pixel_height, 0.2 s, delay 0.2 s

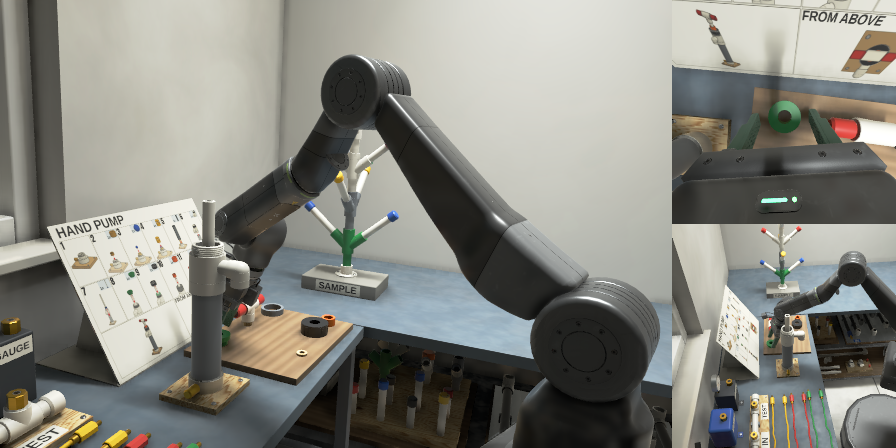R -210 425 999, -36 93 6, 17 0 99, 70. Base. Camera 476, 1 20 98, 100 -6 0

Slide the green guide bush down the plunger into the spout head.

R217329043500500500500 B500500500
